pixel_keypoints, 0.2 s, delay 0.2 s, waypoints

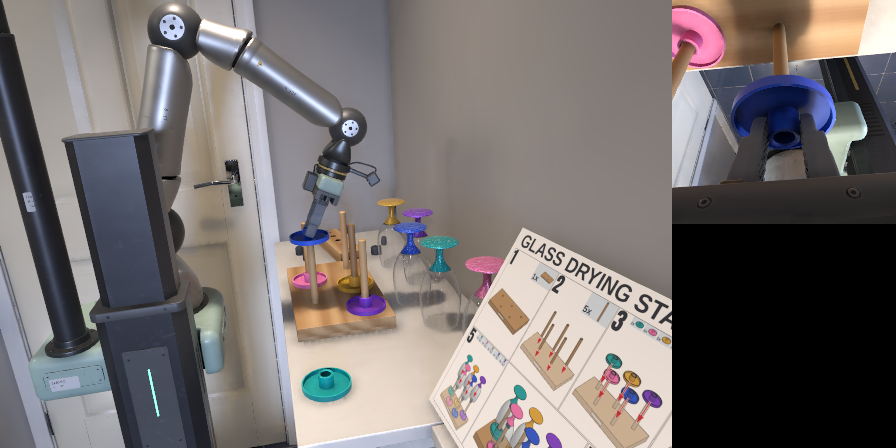R -54 10 1011, -35 92 20, 15 27 -95, 25. Base. Camera 489, -8 -96 -28

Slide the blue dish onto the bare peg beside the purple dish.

R495462514475538502475542526 B500500500
